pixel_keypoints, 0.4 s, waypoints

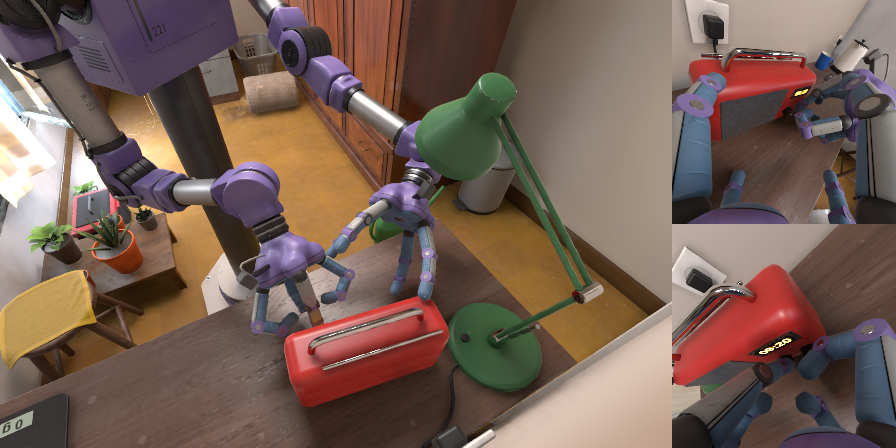R -30 185 589, 43 90 7, -33 8 94, 8, tips 0 6 175, 34 0 132, 0 34 132, -34 0 132. L 70 85 621, -47 86 -20, -54 -46 -70, 195, tips 0 110 179, 112 -1 178, 0 -110 179, -110 0 179. Camera 650, -3 -66 -75

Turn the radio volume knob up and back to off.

R463565524494655520489649529t500495503i500500500m500500501r500500500 L563487509508535507555591520i493477500m500500500
